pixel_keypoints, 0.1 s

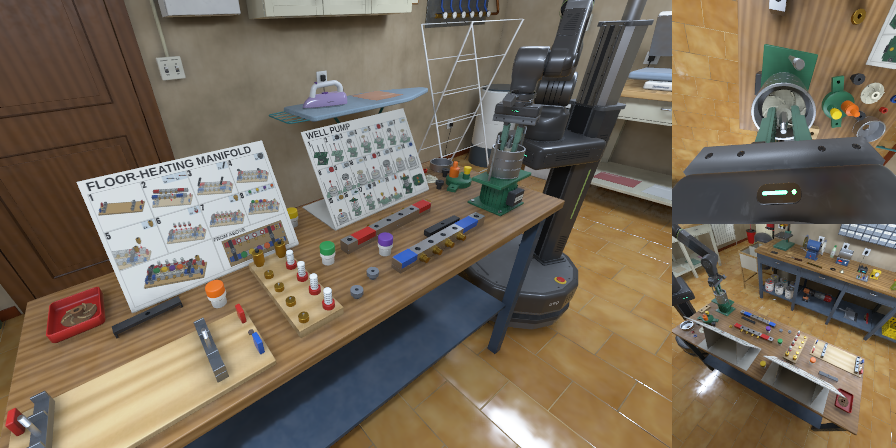R 516 -231 952, 4 85 52, -76 -31 57, 21. Base. Camera 1297, -4 -85 -52

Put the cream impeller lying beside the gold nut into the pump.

R680324505674387511666385499 B500500500
